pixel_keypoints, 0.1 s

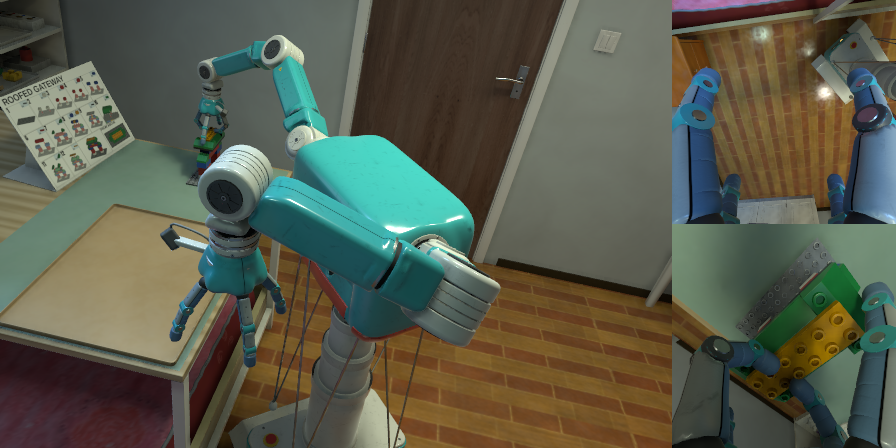R -415 -305 1785, -14 82 55, -98 -19 5, 16, tips 0 -14 108, 83 0 118, 0 16 108, -83 0 118. L -142 129 721, -14 82 55, -47 -54 70, 126, tips 0 73 123, 73 0 123, 0 -73 123, -73 0 123. Base. Camera 1702, 14 -82 -55

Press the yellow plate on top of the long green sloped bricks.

R376313501379365501372363501t500504501i495500502m500493500r504500502 L397531503377587502413695502 B500500500
